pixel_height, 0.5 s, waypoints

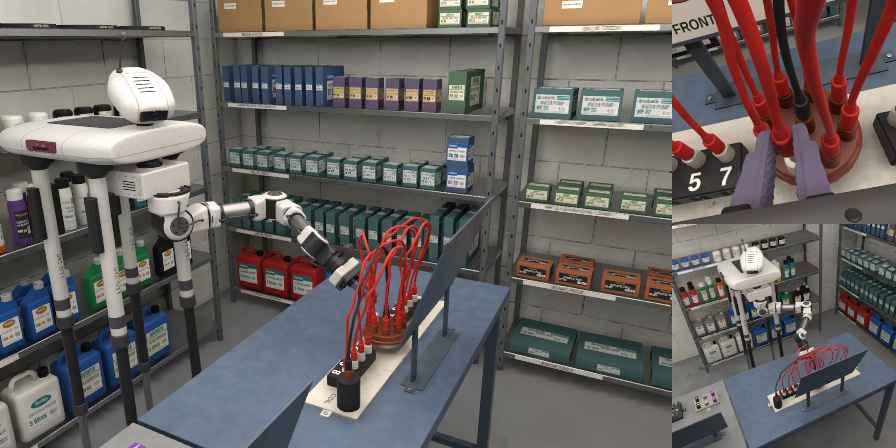R 97 697 1453, 73 56 -38, -47 1 -88, 15. Base. Camera 835, 0 31 95, 100 1 0

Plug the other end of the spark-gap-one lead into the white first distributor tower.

R372298131500500500485 B500500500
